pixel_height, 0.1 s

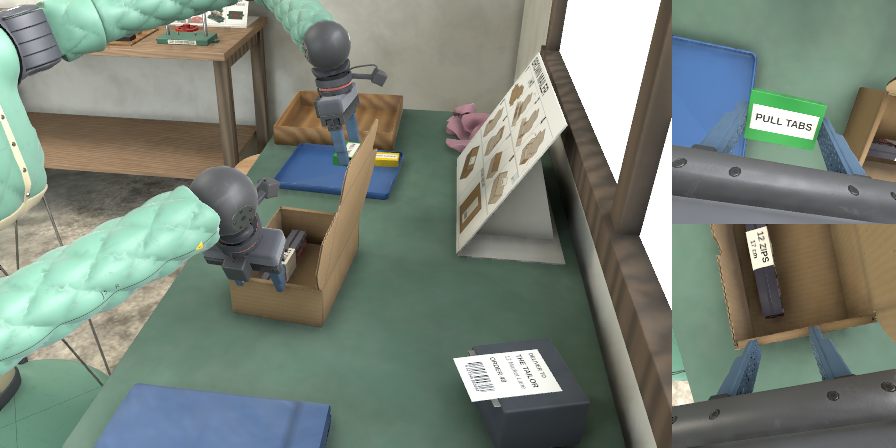R -121 571 807, 12 89 43, 97 0 -26, 54. L 22 517 1170, 20 98 -6, -28 0 -96, 74. Base. Camera 650, 0 51 86, 100 1 0

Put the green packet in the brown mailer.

R259284070499500501501 L339168118500499500497 B500500500
